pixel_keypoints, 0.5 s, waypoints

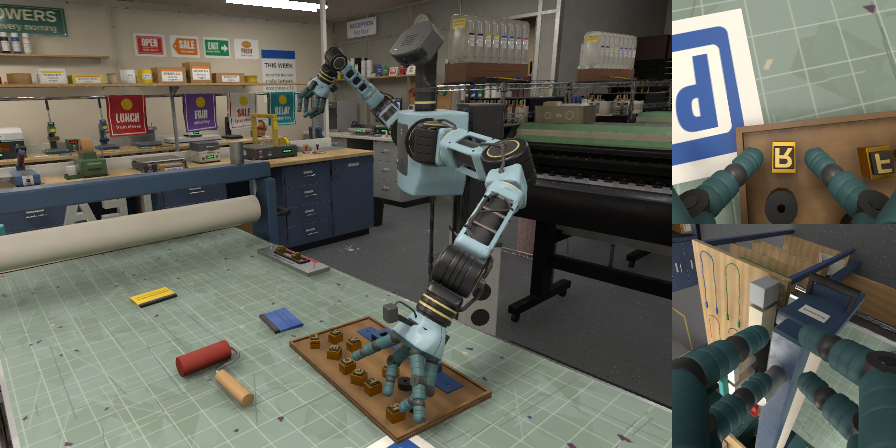R -111 -418 1794, -50 74 45, 65 66 -38, 18, tips 19 -17 131, 19 17 131, -19 17 131, -19 -17 131. L 84 265 756, -50 87 -3, -43 -22 87, 112, tips 19 92 115, 19 -92 115, -19 -23 131, -19 23 132. Base. Camera 514, -3 -97 -26

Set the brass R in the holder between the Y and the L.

R485290500467328499472335501t500500499i500500501m500500501r500501499 L588666506t500500500i500500499m500500500r500500500 B500500500
